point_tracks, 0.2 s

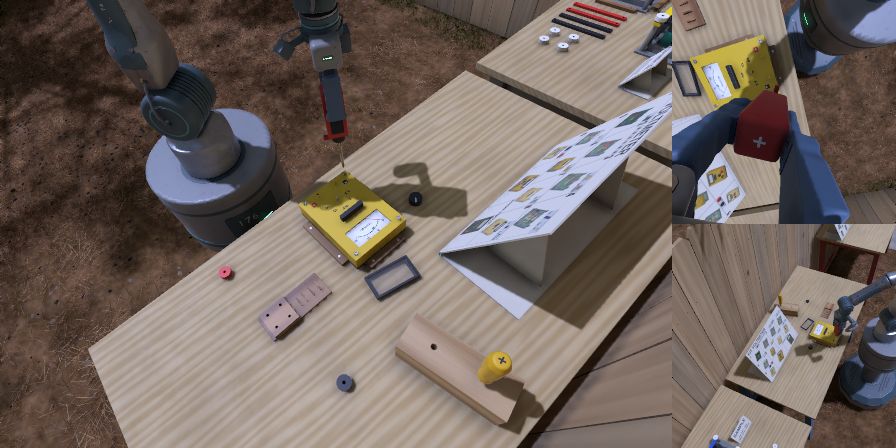R -7 -245 706, 12 54 83, -14 -82 56, 41. Base. Camera 697, -13 -53 -84
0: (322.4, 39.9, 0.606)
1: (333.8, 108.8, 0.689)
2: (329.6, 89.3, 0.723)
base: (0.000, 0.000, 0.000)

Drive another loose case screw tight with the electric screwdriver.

0: (322.1, 39.0, 0.606)
1: (333.1, 105.6, 0.692)
2: (329.9, 90.9, 0.718)
